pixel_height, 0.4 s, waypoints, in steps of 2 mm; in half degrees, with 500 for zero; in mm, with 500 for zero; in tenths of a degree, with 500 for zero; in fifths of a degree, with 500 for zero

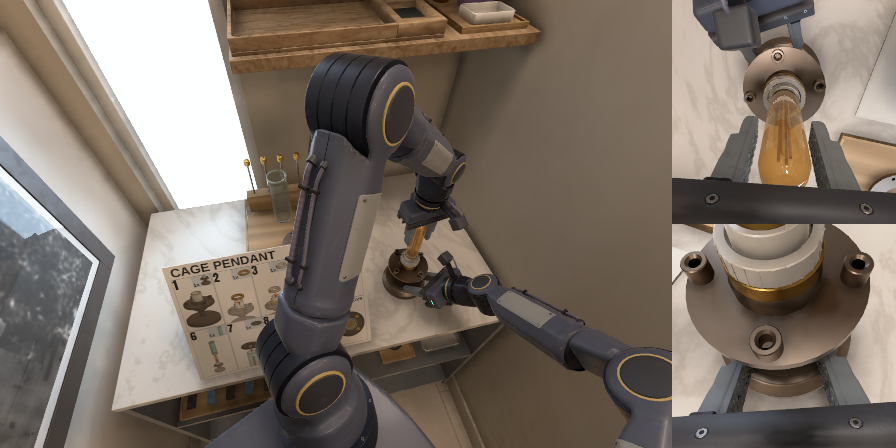R 219 774 436, -49 70 52, 73 0 68, 50. L 196 601 463, 0 100 0, -94 0 -35, 40. Base. Head 54 50. Camera 1541, 0 77 64, 100 0 0

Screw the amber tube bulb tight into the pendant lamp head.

R414284380499500499501 L416236470500452500497 B500500500 E499500
